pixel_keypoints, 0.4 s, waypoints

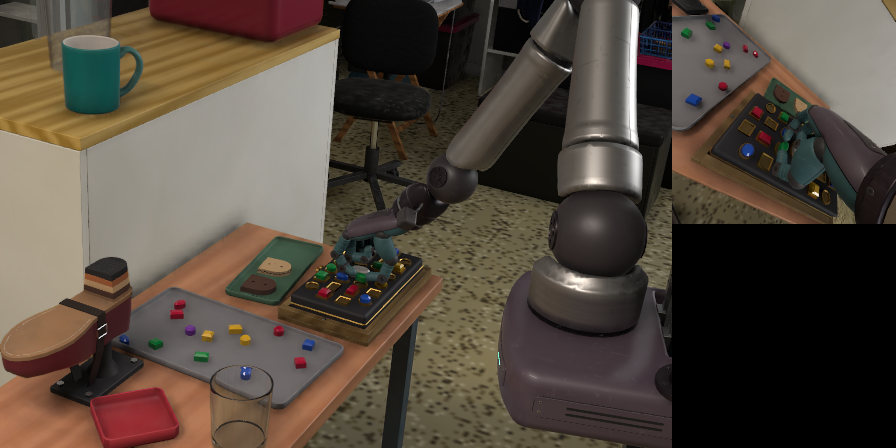R 39 89 1625, -13 89 43, -90 -29 33, 7, tips 17 30 107, 18 61 108, 6 44 66, -10 42 59, -21 41 53. Camera 1584, 8 -91 -41

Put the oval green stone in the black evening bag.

R533486501529589502516583501t500501498i501496498m500500500r500500500l501500500
